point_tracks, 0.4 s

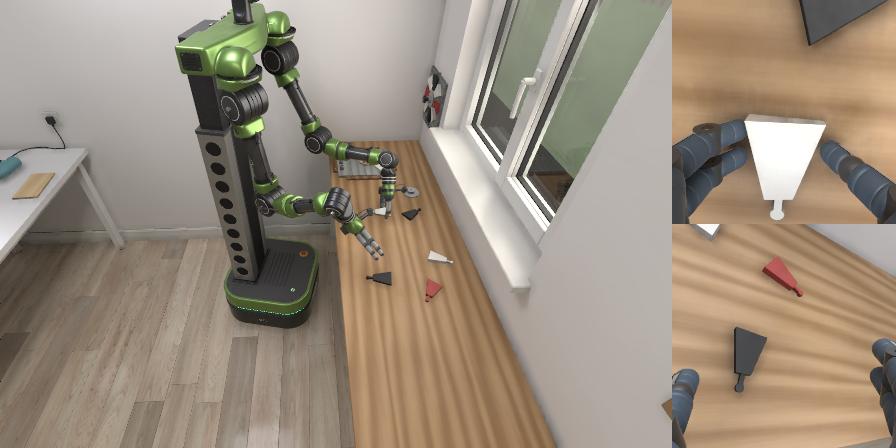R 128 88 1296, 61 76 23, 15 18 -97, 126, tips 0 -75 146, 12 74 147, -12 74 147. L 224 -61 1666, -1 72 69, 4 69 -72, 54, tips 0 36 145, 12 -35 147, -12 -35 147. Base. Camera 1092, 1 -74 -67
0: (351.1, 222.0, 1.268)
1: (366.6, 243.2, 1.367)
2: (376.7, 253.2, 1.224)
3: (0.000, -0.075, 0.146)
4: (0.012, 0.074, 0.147)
5: (-0.012, 0.074, 0.147)
10: (387.4, 188.6, 1.583)
11: (385.5, 215.0, 1.639)
12: (383.3, 204.1, 1.693)
13: (0.000, 0.036, 0.145)
14: (0.012, -0.035, 0.147)
15: (-0.012, -0.035, 0.147)
base: (0.000, 0.000, 0.000)

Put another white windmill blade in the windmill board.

0: (351.1, 222.0, 1.268)
1: (366.6, 243.2, 1.367)
2: (376.6, 253.2, 1.224)
10: (387.2, 189.3, 1.585)
11: (385.1, 213.9, 1.649)
12: (383.5, 206.3, 1.687)
13: (0.000, 0.030, 0.145)
14: (0.012, -0.028, 0.147)
15: (-0.012, -0.027, 0.147)
